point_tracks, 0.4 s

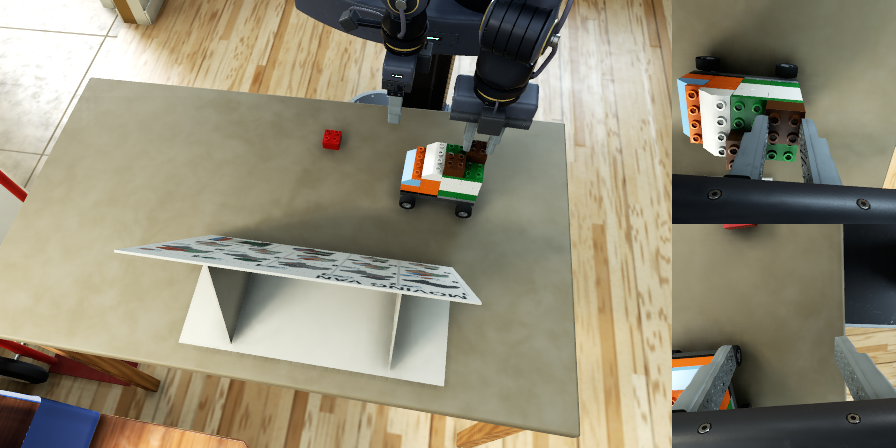R 109 -222 858, 5 46 88, 22 -87 44, 80. L 226 -127 775, 6 46 88, 97 16 -15, 25. Base. Camera 773, -5 -46 -88
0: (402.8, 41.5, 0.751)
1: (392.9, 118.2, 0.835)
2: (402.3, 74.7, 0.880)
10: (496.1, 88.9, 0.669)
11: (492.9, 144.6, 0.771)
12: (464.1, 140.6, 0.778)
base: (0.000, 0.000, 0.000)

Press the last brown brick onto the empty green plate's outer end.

0: (402.9, 41.4, 0.752)
1: (393.0, 118.1, 0.835)
2: (402.4, 74.7, 0.880)
10: (496.3, 88.3, 0.668)
11: (506.1, 146.0, 0.768)
12: (451.4, 138.5, 0.781)
